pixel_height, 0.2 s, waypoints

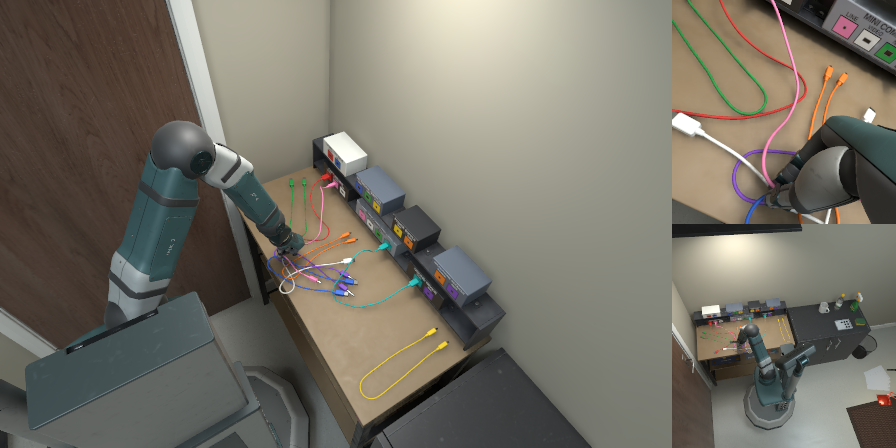R -141 949 680, -41 91 3, 86 37 36, 0, tips 14 40 126, 17 50 125, 7 44 66. Base. Camera 977, 2 76 65, 100 -3 0

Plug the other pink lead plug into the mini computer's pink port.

R282253028500500500517t501483499i498522501m499500506 B500500500
